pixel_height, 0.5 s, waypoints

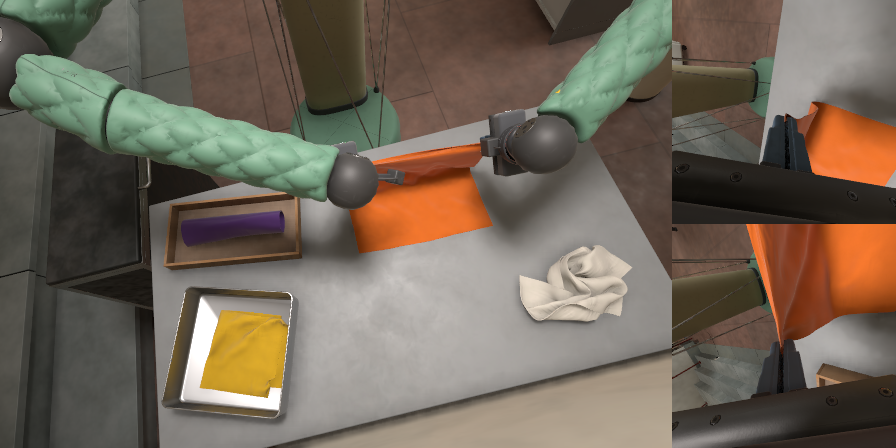R -49 684 381, -9 82 57, 14 58 -81, 3. L 246 684 426, -10 82 56, 14 57 -81, 2. Base. Camera 830, -9 93 35, 99 10 0

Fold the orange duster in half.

R346178119500500501497 L486154121500500500498 B500500500
